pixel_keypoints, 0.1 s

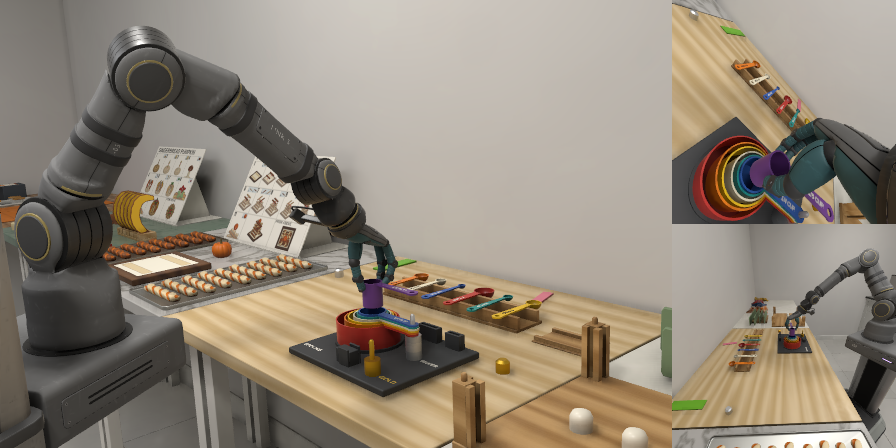R 61 99 1172, 8 98 19, 80 -17 57, 29, tips 12 17 104, 18 58 106, 4 59 105. Base. Camera 444, -6 -98 -19

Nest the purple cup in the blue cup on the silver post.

R529486501526592505542585497t501513497i499491497m499496498 B500500500
